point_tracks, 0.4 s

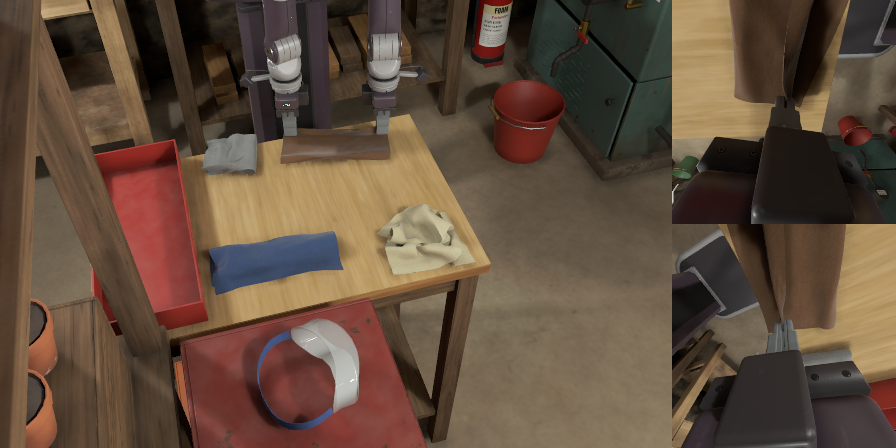R -106 -220 1612, 2 67 74, 3 74 -67, 2. L 107 -223 1608, 3 67 74, -3 -74 67, 2. Base. Camera 1874, -3 -68 -74
0: (285.5, 85.6, 1.523)
1: (289.5, 124.9, 1.619)
2: (289.4, 131.2, 1.604)
10: (382.3, 84.0, 1.519)
11: (380.8, 123.4, 1.616)
12: (381.5, 129.6, 1.601)
base: (0.000, 0.000, 0.000)

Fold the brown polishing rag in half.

0: (285.8, 91.8, 1.532)
1: (289.9, 130.7, 1.628)
2: (289.8, 136.6, 1.614)
10: (382.3, 89.9, 1.529)
11: (381.0, 129.2, 1.625)
12: (381.7, 134.8, 1.611)
